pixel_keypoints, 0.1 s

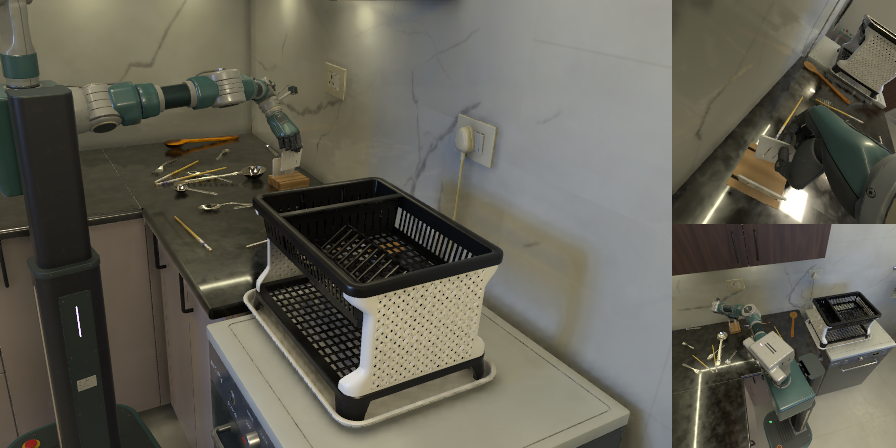R -139 -233 2072, 13 84 53, 58 37 -73, 0, tips 17 37 106, 20 51 107, 7 44 64, -10 41 58, -22 41 52. Base. Camera 761, 4 -91 -41

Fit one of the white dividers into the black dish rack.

R449320492453370493457372494t500503499i500497498m500500500r501500501l501499501 B500500500
